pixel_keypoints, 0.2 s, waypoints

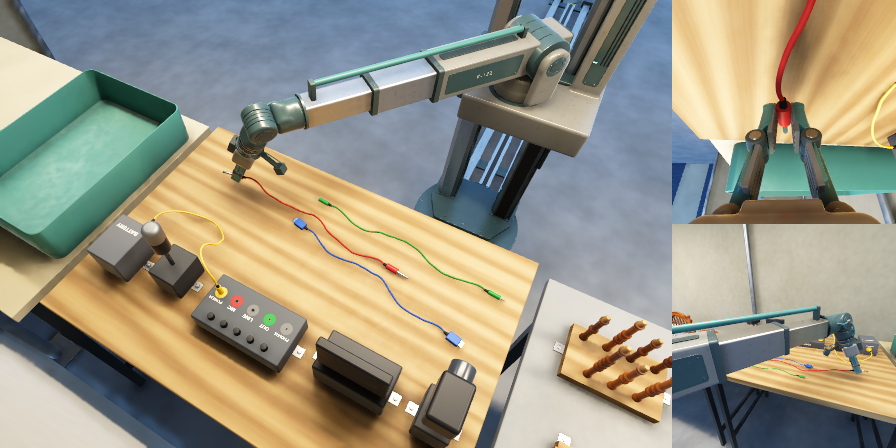R -262 -136 1182, -39 40 83, -33 78 -53, 13. Base. Camera 954, -1 -56 -83

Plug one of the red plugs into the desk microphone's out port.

R408381473398419467397428473 B500500500
